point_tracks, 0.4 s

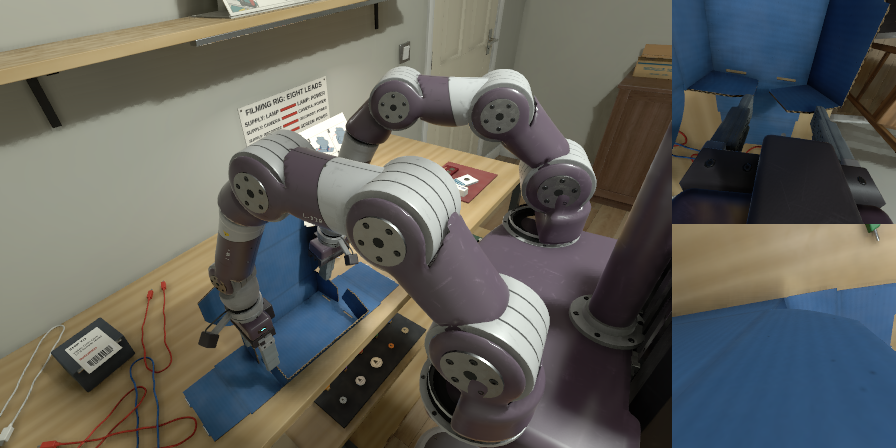R -28 127 966, -13 76 64, 73 -36 58, 0. L -156 264 779, 11 81 58, 66 37 -65, 73. Base. Camera 751, -9 -81 -58
0: (329.8, 238.2, 0.890)
1: (321.3, 273.9, 0.961)
2: (327.1, 270.5, 0.972)
10: (246.1, 310.6, 0.710)
11: (272.5, 363.0, 0.749)
12: (248.8, 336.8, 0.809)
base: (0.000, 0.000, 0.000)

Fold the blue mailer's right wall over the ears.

0: (329.6, 239.8, 0.894)
1: (321.3, 275.1, 0.965)
2: (327.0, 271.7, 0.976)
10: (239.9, 306.3, 0.735)
11: (265.4, 356.9, 0.775)
12: (242.6, 331.7, 0.834)
